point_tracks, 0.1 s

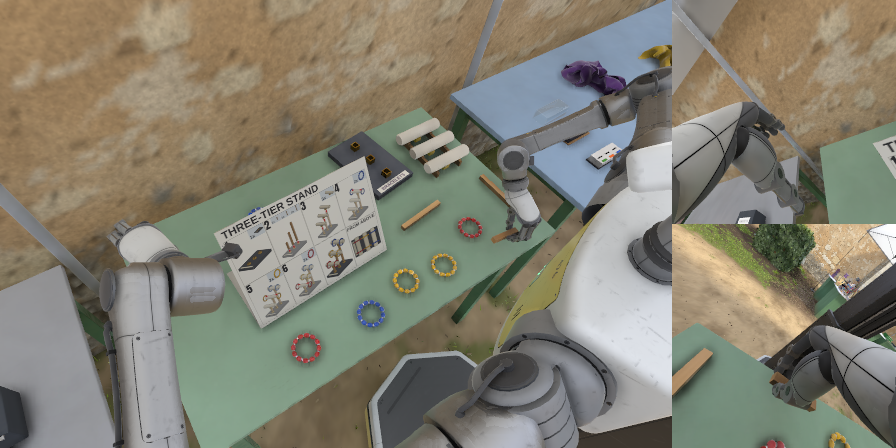R 512 20 1181, -8 60 79, 49 72 -50, 11, tips 16 36 134, 25 62 136, 6 62 135, -11 61 132. L -326 59 741, -32 31 89, 69 72 0, 104, tips 9 10 133, 25 -112 135, 6 -113 135, -11 -113 131. Base. Camera 1038, 4 -56 -83
0: (531.9, 203.3, 1.086)
1: (509.1, 226.2, 1.189)
2: (516.7, 233.8, 1.173)
3: (0.016, 0.036, 0.134)
4: (0.025, 0.062, 0.136)
5: (0.006, 0.062, 0.135)
6: (-0.011, 0.061, 0.132)
10: (149.3, 237.1, 0.634)
11: (178.4, 280.4, 0.742)
12: (130.9, 231.1, 0.741)
13: (0.009, 0.010, 0.133)
14: (0.025, -0.112, 0.135)
15: (0.006, -0.113, 0.135)
16: (-0.011, -0.113, 0.131)
base: (0.000, 0.000, 0.000)

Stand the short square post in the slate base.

0: (532.4, 189.9, 1.059)
1: (509.8, 219.6, 1.151)
2: (514.8, 224.5, 1.139)
3: (0.018, 0.059, 0.125)
4: (0.023, 0.048, 0.130)
5: (0.006, 0.057, 0.133)
6: (-0.011, 0.058, 0.130)
10: (149.2, 237.2, 0.634)
11: (178.4, 280.3, 0.742)
12: (130.9, 231.1, 0.742)
